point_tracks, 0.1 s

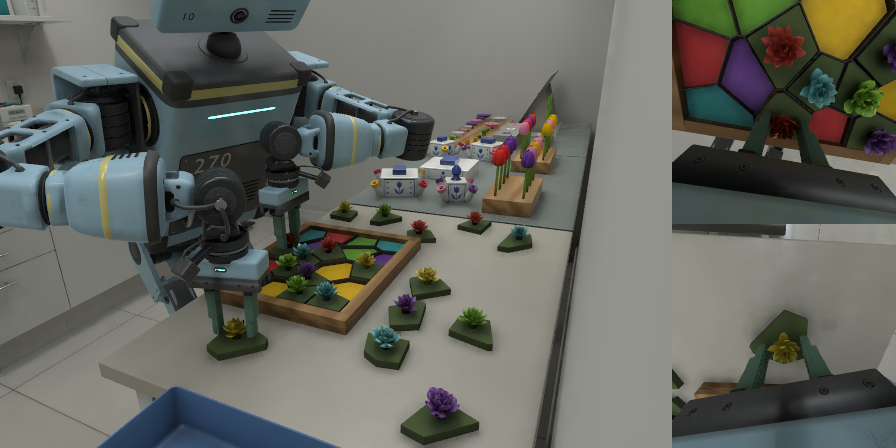R -154 156 740, 3 94 35, -98 -4 21, 44. L -100 32 1018, 4 93 36, -49 33 -81, 38. Base. Camera 432, -4 -94 -35
0: (225.4, 253.1, 0.698)
1: (253.9, 326.9, 0.733)
2: (214.7, 323.3, 0.746)
10: (283.0, 183.1, 0.975)
11: (279.5, 243.0, 0.994)
12: (295.0, 233.3, 1.041)
base: (0.000, 0.000, 0.000)

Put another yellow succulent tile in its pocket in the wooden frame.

0: (225.2, 252.9, 0.698)
1: (252.9, 326.6, 0.733)
2: (215.5, 323.2, 0.746)
10: (283.3, 184.7, 0.976)
11: (280.1, 244.3, 0.996)
12: (295.0, 235.0, 1.041)
